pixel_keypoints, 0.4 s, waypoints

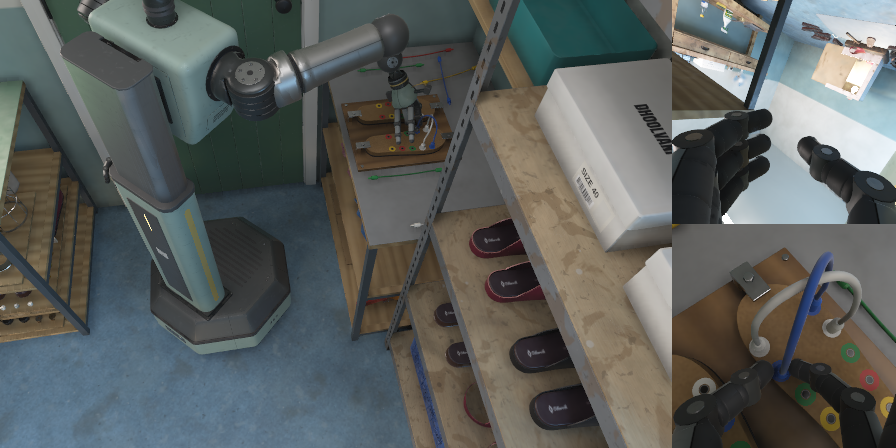R 258 -316 1697, 43 73 53, -42 68 -60, 12, tips 0 -18 145, 23 102 130, 0 11 147, -23 102 130. L -738 -147 1766, -49 75 -43, 83 56 4, 22, tips 0 21 145, 23 -19 147, 0 -19 147, -23 -19 147. Base. Camera 2089, 4 -54 -84

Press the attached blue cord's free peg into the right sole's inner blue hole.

R566303500580349498579353502t500524488i500498501m500464477r500497503 L302395500t500501500i500500500m500500500r500500500
